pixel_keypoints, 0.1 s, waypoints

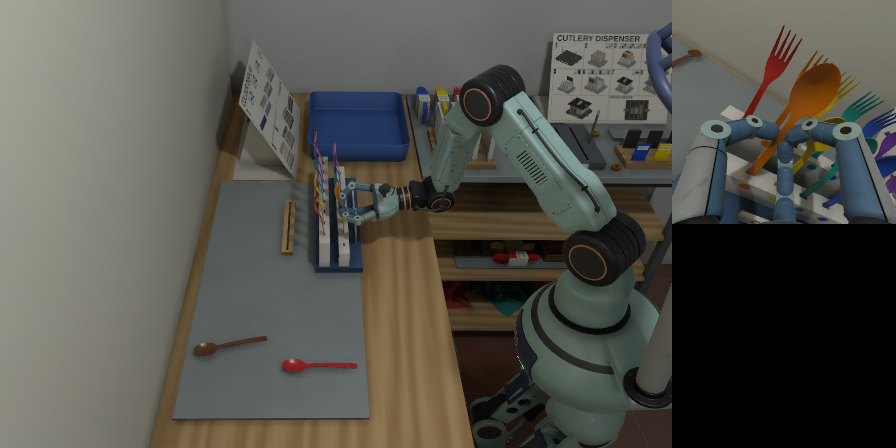R 6 -39 1547, -99 15 1, -9 -66 74, 6, tips 0 -14 132, 7 6 130, -7 6 130. Base. Camera 1973, 2 -76 -65

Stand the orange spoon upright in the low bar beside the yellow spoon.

R548470507502485507501478503t500505497i497497498m503497498 B500500500
